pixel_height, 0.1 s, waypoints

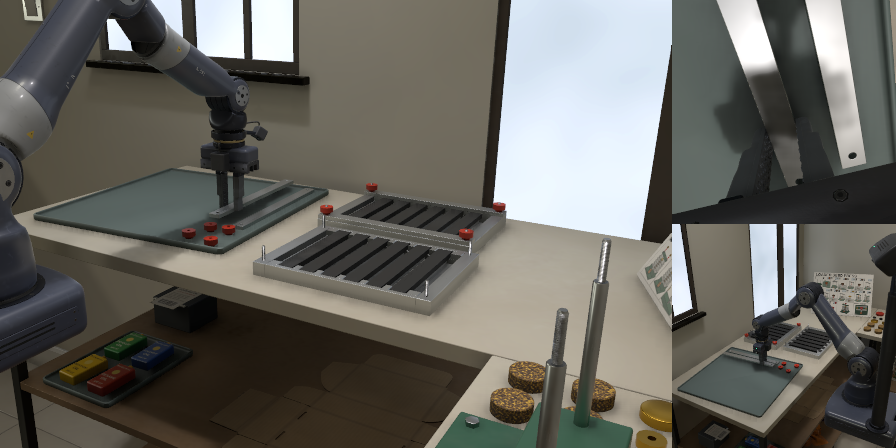R -211 409 1382, 0 100 -1, 91 -1 -42, 24. Base. Camera 445, 0 31 95, 100 -1 0

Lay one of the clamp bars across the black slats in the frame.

R230194054501500500477 B501499500
